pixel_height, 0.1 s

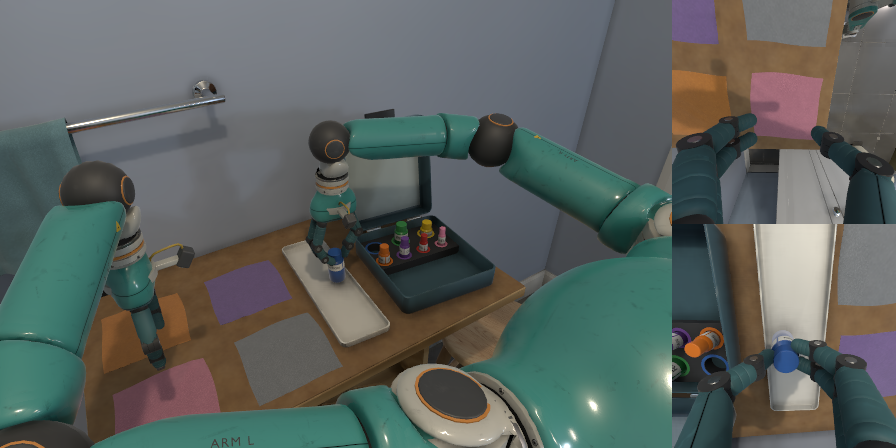R -26 512 695, -1 100 0, -89 0 -45, 18, tips 0 -18 145, 12 16 146, -12 18 147. L -281 453 428, -1 100 -1, 47 0 -88, 59, tips 0 39 145, 12 -38 147, -12 -38 146. Camera 593, -3 54 84, 100 5 0

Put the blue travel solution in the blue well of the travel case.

R336242103500500500485t500512496i500491497m500488496 L153339140500500500501t500500500i500500500m500500500
